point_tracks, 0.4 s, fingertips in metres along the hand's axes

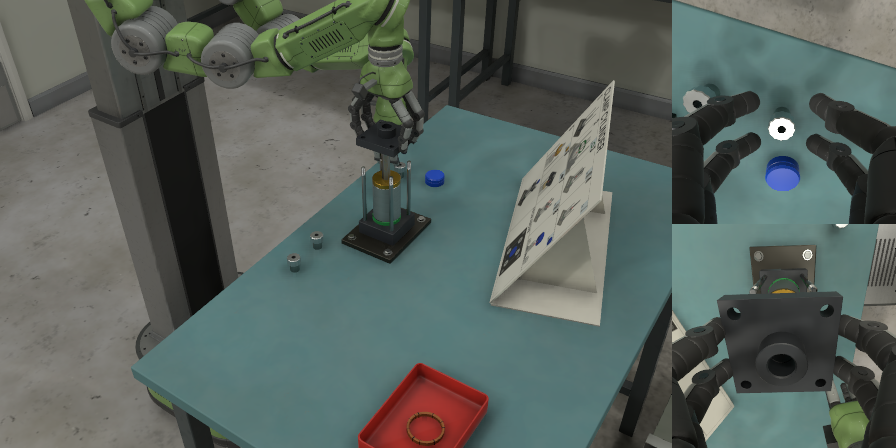R 94 -169 1359, 5 79 60, -80 -33 50, 78, tips 19 -48 147, 18 45 147, -18 45 147, -18 -48 146. L 128 -161 1641, 5 79 61, 38 -58 72, 37, tips 18 26 147, 18 -26 147, -18 -27 147, -18 27 146. Base. Camera 935, -5 -79 -61
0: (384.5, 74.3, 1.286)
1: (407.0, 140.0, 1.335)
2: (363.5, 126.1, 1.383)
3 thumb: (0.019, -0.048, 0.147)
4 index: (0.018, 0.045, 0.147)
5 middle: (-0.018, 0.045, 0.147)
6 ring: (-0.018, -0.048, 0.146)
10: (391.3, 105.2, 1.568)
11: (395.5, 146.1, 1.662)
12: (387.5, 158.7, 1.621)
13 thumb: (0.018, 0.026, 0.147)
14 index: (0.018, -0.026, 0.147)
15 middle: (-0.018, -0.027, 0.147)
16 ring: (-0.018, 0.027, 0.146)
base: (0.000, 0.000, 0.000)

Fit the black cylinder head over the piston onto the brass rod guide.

0: (383.2, 83.1, 1.297)
1: (402.2, 146.8, 1.349)
2: (365.7, 135.0, 1.390)
3 thumb: (0.019, -0.023, 0.144)
4 index: (0.018, 0.005, 0.137)
5 middle: (-0.018, 0.004, 0.136)
6 ring: (-0.018, -0.004, 0.136)
10: (391.2, 105.1, 1.569)
11: (395.4, 146.0, 1.662)
12: (387.4, 158.6, 1.621)
15 middle: (-0.018, -0.026, 0.147)
16 ring: (-0.018, 0.027, 0.147)
